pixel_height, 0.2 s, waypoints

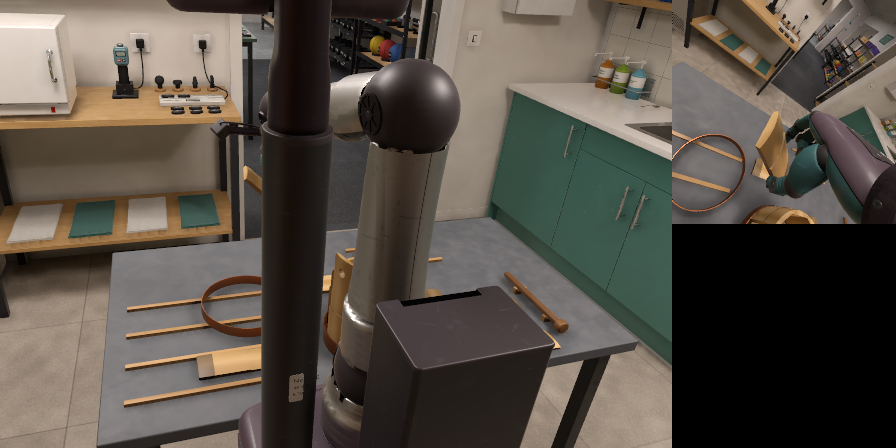R -93 442 954, 4 100 8, -18 -7 98, 37, tips 15 9 124, 15 77 125, 6 45 63, -10 43 56, -22 42 51. Base. Camera 729, 3 47 88, 100 -7 0

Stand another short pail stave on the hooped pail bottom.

R302192294498502515485t500513499i501488498r500500500l500500500 B500500500
